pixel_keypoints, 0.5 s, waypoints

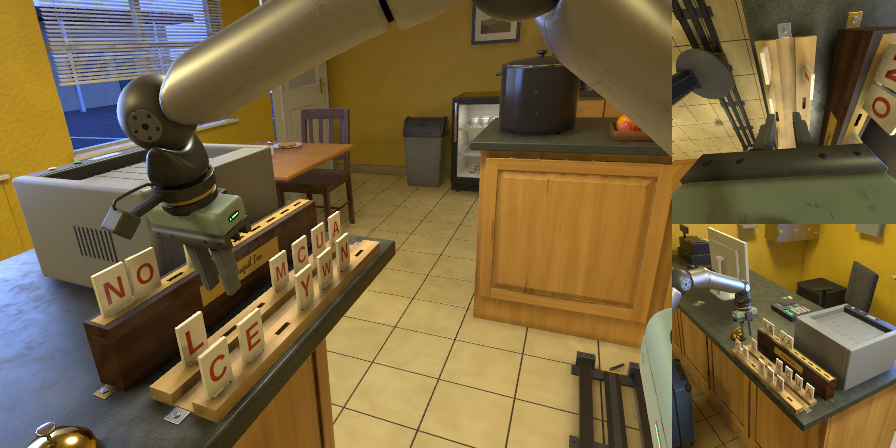R -147 73 583, 15 83 54, -90 -12 43, 24. Base. Camera 405, -7 -93 -35

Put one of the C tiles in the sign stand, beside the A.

R332593413393692446366680449 B500500500
